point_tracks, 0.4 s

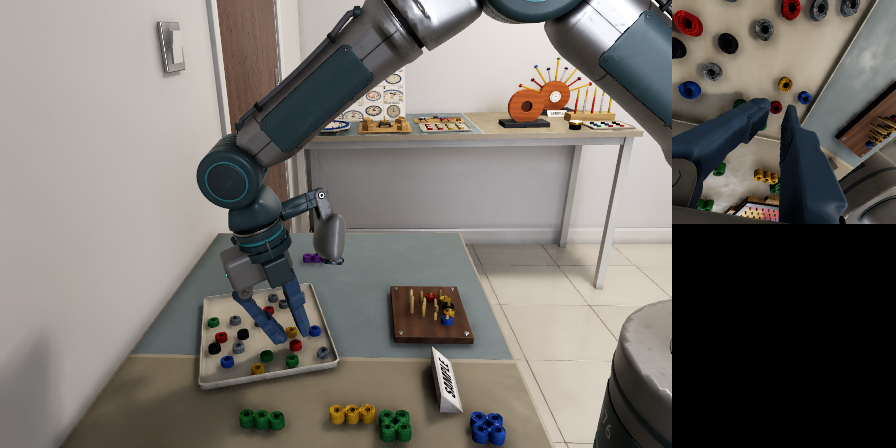R -56 147 686, 27 86 44, 89 -39 23, 19. Base. Camera 432, -3 -93 -38
0: (268.8, 256.4, 0.633)
1: (283.9, 331.3, 0.681)
2: (308.4, 319.3, 0.690)
base: (0.000, 0.000, 0.000)

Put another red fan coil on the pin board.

0: (271.8, 263.8, 0.638)
1: (286.5, 337.5, 0.687)
2: (310.8, 325.6, 0.696)
